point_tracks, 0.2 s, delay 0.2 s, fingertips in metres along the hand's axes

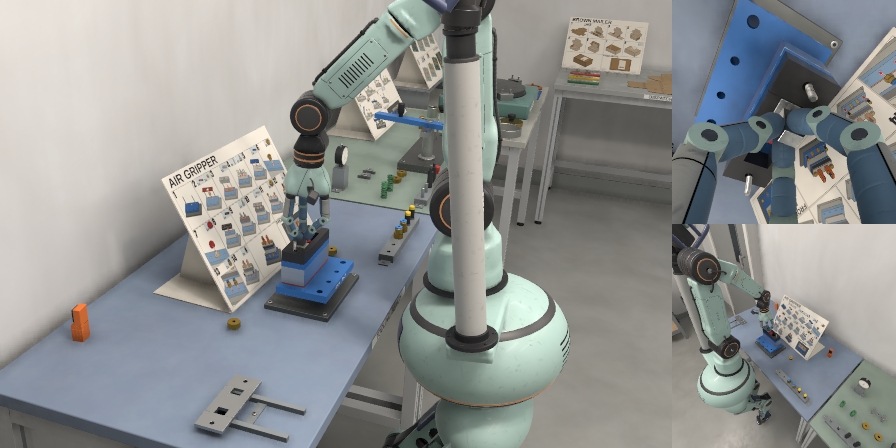R -65 17 1463, -8 90 42, -93 -22 30, 6, tips 0 -8 146, 11 5 146, -12 6 146. Base. Camera 768, 3 -91 -41
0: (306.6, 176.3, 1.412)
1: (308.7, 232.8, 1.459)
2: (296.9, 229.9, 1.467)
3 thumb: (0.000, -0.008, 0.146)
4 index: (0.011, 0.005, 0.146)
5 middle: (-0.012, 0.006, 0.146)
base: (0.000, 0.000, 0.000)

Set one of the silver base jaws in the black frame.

0: (306.6, 177.0, 1.413)
1: (310.2, 233.9, 1.459)
2: (295.3, 230.2, 1.469)
3 thumb: (0.000, -0.013, 0.146)
4 index: (0.014, 0.007, 0.147)
5 middle: (-0.015, 0.008, 0.147)
